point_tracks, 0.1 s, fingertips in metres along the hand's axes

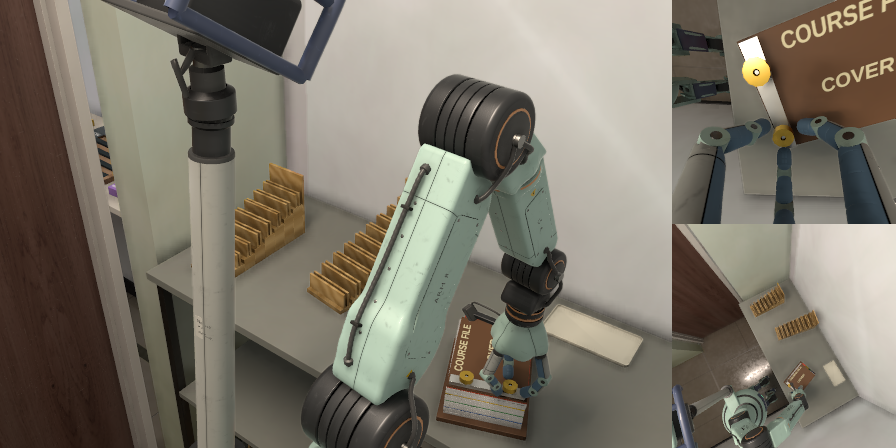R 301 274 1164, 0 85 53, 91 -22 35, 36, tips 0 -26 146, 23 13 146, -22 13 146. Base. Camera 949, 0 -85 -53
0: (519.9, 329.1, 1.100)
1: (496.3, 387.4, 1.154)
2: (522.7, 377.6, 1.173)
3 thumb: (0.000, -0.026, 0.146)
4 index: (0.023, 0.013, 0.146)
5 middle: (-0.022, 0.013, 0.146)
base: (0.000, 0.000, 0.000)

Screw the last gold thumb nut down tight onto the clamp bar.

0: (520.1, 329.0, 1.100)
1: (504.1, 388.9, 1.150)
2: (515.3, 376.0, 1.176)
3 thumb: (0.000, -0.021, 0.145)
4 index: (0.016, 0.010, 0.144)
5 middle: (-0.016, 0.009, 0.144)
